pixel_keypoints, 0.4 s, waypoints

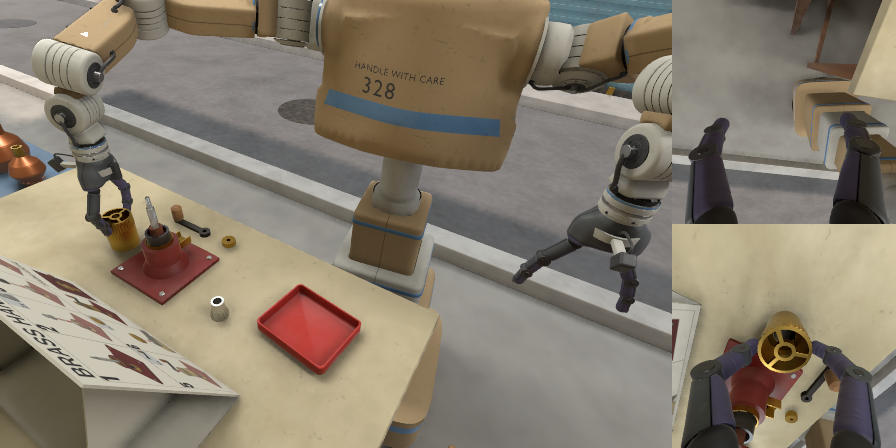R -461 -11 784, -6 79 61, 8 -61 79, 57, tips 0 -36 146, 0 37 146. L 365 102 580, -6 79 61, -94 -25 23, 126, tips 0 75 146, 0 -74 147. Base. Camera 1368, 6 -79 -61

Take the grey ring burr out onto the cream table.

R253351401261459400287422421t500493500i500505500 L772507500 B500500500
